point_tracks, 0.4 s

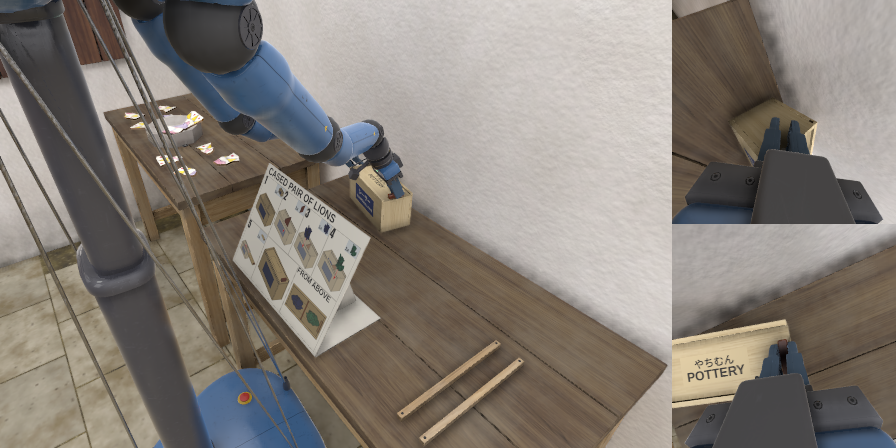R 181 -97 1306, 42 63 65, 39 52 -76, 13. L 75 -199 1500, 72 55 42, 69 -61 -39, 14. Base. Camera 803, -2 -82 -57
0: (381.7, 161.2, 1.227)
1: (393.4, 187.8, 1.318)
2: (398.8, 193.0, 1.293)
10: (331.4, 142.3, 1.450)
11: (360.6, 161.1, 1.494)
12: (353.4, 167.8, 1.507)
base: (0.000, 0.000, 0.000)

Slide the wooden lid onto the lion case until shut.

0: (381.3, 160.7, 1.230)
1: (391.4, 185.9, 1.327)
2: (399.9, 194.1, 1.288)
10: (331.4, 142.3, 1.450)
11: (360.6, 161.0, 1.494)
12: (353.4, 167.7, 1.507)
